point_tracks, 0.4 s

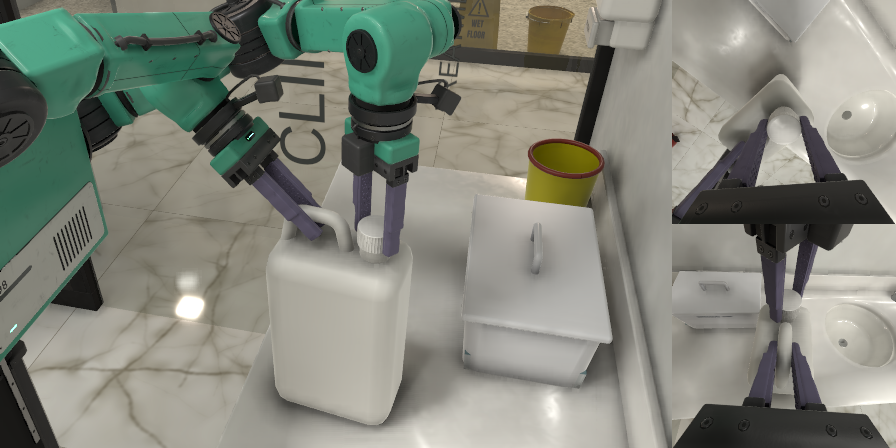R -25 -2 778, 67 71 22, -34 56 -76, 18. L 47 11 755, 0 81 59, 57 49 -67, 44. Camera 760, 0 -80 -60
0: (243.9, 148.9, 0.752)
1: (319.6, 213.0, 0.793)
2: (308.2, 230.6, 0.764)
10: (379.7, 141.5, 0.684)
11: (392.5, 245.9, 0.734)
12: (359.4, 218.9, 0.776)

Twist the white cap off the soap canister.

0: (243.8, 149.3, 0.752)
1: (316.8, 217.4, 0.786)
2: (310.8, 226.7, 0.771)
10: (380.4, 141.8, 0.684)
11: (396.3, 249.1, 0.730)
12: (356.9, 215.6, 0.781)
